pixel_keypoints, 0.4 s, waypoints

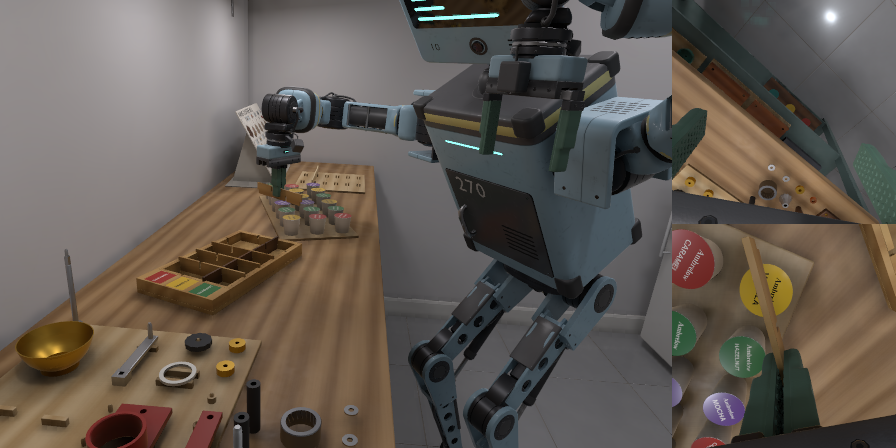R -148 -84 1211, -6 95 32, -64 21 -74, 3. L 244 -94 622, -5 95 31, 45 30 -84, 110. Base. Camera 421, 5 -95 -31

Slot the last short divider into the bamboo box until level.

R422395363423473366420475368 L698250500723407500647381500 B500500500
